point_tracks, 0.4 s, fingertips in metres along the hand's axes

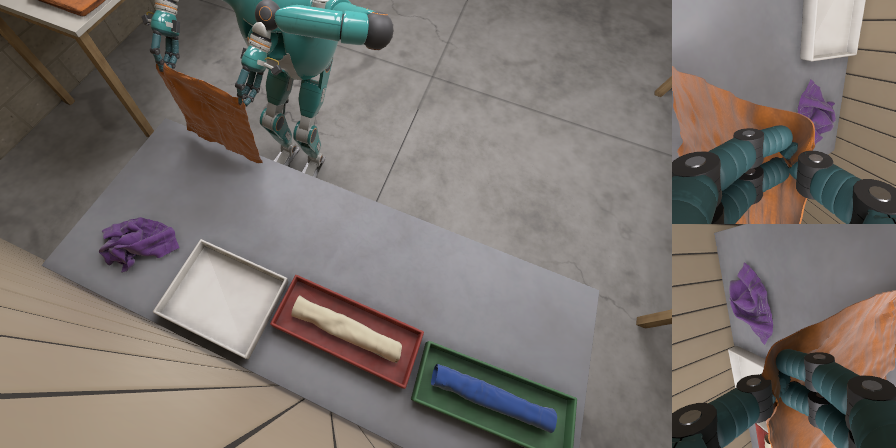R -532 -487 1079, -22 91 35, 28 -28 92, 0, tips 0 -5 146, 12 3 147, -12 5 148. L -276 -371 1040, -40 83 39, -30 29 -91, 0, tips 0 6 146, 12 -3 147, -12 -3 148. Base. Camera 1116, 2 -42 -91
0: (164.5, 21.8, 1.037)
1: (160.0, 64.6, 1.070)
2: (164.8, 65.5, 1.088)
3 thumb: (0.000, -0.005, 0.146)
4 index: (0.012, 0.003, 0.147)
5 middle: (-0.012, 0.005, 0.148)
10: (254.5, 57.1, 0.993)
11: (240.2, 98.0, 1.031)
12: (243.9, 98.2, 1.049)
13 thumb: (0.000, 0.006, 0.146)
14 index: (0.012, -0.003, 0.147)
15 middle: (-0.012, -0.003, 0.148)
base: (0.000, 0.000, 0.000)

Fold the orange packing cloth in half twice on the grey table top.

0: (162.1, 33.1, 1.045)
1: (158.3, 75.4, 1.080)
2: (163.1, 75.9, 1.098)
3 thumb: (0.000, 0.010, 0.139)
4 index: (0.012, -0.009, 0.141)
5 middle: (-0.012, -0.007, 0.142)
10: (251.3, 68.5, 1.001)
11: (237.7, 108.7, 1.042)
12: (241.4, 108.6, 1.060)
13 thumb: (0.000, -0.009, 0.139)
14 index: (0.012, 0.009, 0.141)
15 middle: (-0.012, 0.010, 0.141)
